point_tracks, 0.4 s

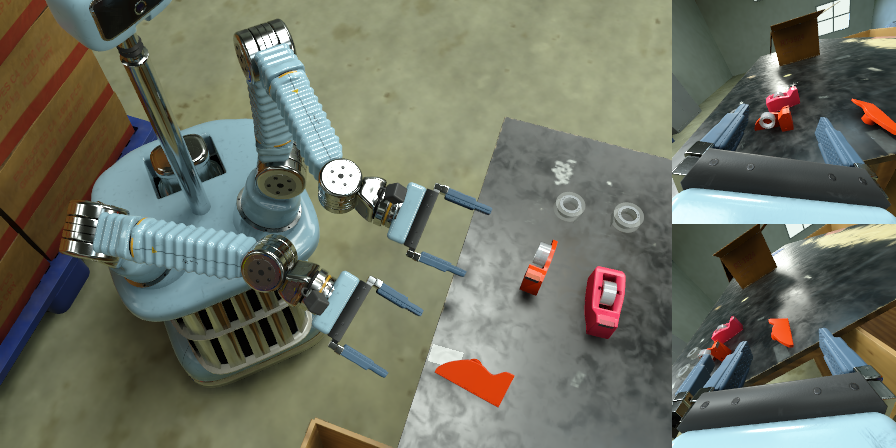R 91 173 1003, 86 51 -4, -51 85 -13, 94. L 210 25 1048, 92 38 -12, -39 92 -1, 94. Camera 1938, -5 -48 -87
0: (327.1, 297.2, 1.008)
1: (414.7, 305.9, 1.010)
2: (376.5, 372.0, 0.996)
10: (398.4, 209.9, 1.063)
11: (455.5, 272.7, 1.047)
12: (483.6, 205.5, 1.048)

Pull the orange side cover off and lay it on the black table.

done
